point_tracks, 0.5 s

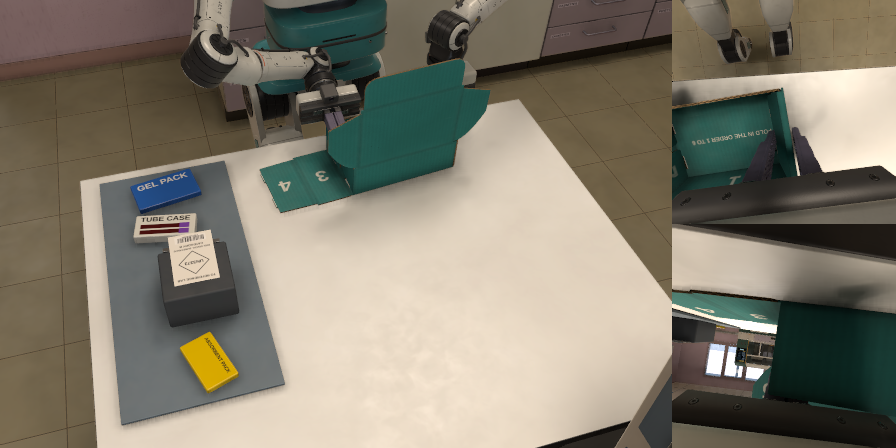R 23 -136 1446, 28 82 -50, 96 -21 19, 2. L 212 -186 1543, 0 69 73, 94 -26 24, 30. Base. Camera 1030, 0 -68 -73
0: (330.0, 110.8, 1.506)
1: (341.4, 156.3, 1.444)
2: (351.8, 154.2, 1.449)
10: (439.9, 90.0, 1.456)
11: (444.7, 133.4, 1.549)
12: (423.4, 138.8, 1.537)
base: (0.000, 0.000, 0.000)

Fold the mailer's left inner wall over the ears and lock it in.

0: (329.9, 113.5, 1.510)
1: (342.0, 158.5, 1.448)
2: (351.6, 156.5, 1.451)
10: (442.9, 91.1, 1.460)
11: (444.0, 135.0, 1.552)
12: (430.1, 138.6, 1.544)
